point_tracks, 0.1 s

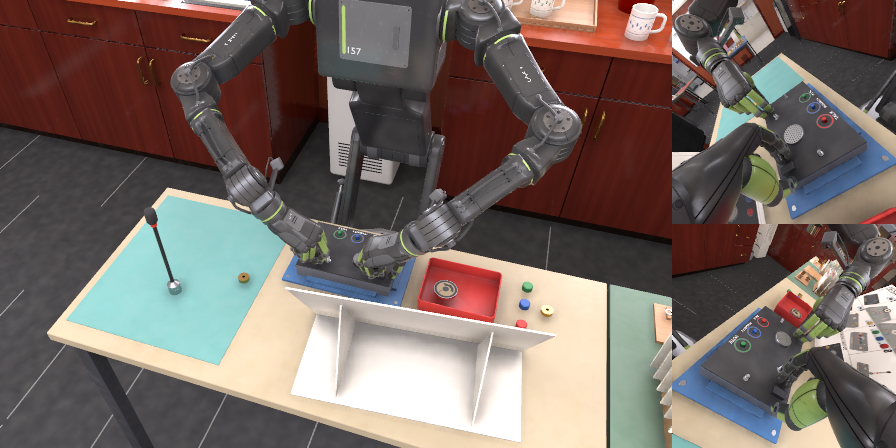R -62 66 1269, 5 67 74, 95 21 -25, 24, tips 15 27 124, 24 67 126, 6 66 125, -10 40 60, -22 41 55. L 99 102 1228, 4 67 74, 95 21 -24, 24, tips 15 -27 124, 23 -67 126, 6 -66 125, -10 -41 60, -22 -40 54. Base. Camera 1789, -2 -72 -69
0: (301.7, 216.1, 1.180)
1: (297.2, 251.1, 1.274)
2: (316.2, 255.6, 1.263)
3: (0.015, 0.027, 0.124)
4: (0.024, 0.067, 0.126)
5: (0.006, 0.066, 0.125)
6: (-0.010, 0.040, 0.060)
7: (-0.022, 0.041, 0.055)
10: (382.9, 233.7, 1.140)
11: (391.9, 273.4, 1.223)
12: (371.8, 268.8, 1.234)
13: (0.015, -0.027, 0.124)
14: (0.023, -0.067, 0.126)
15: (0.006, -0.066, 0.125)
16: (-0.010, -0.041, 0.060)
17: (-0.022, -0.040, 0.054)
base: (0.000, 0.000, 0.000)

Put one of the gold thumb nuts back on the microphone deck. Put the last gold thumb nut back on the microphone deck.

0: (301.7, 212.6, 1.173)
1: (297.1, 248.0, 1.268)
2: (316.2, 252.5, 1.257)
5: (0.006, 0.067, 0.125)
6: (-0.010, 0.039, 0.063)
7: (-0.022, 0.041, 0.058)
10: (383.3, 230.5, 1.134)
11: (392.5, 270.7, 1.217)
12: (372.0, 266.0, 1.228)
13: (0.015, -0.026, 0.124)
14: (0.024, -0.067, 0.126)
16: (-0.010, -0.041, 0.063)
17: (-0.022, -0.040, 0.057)
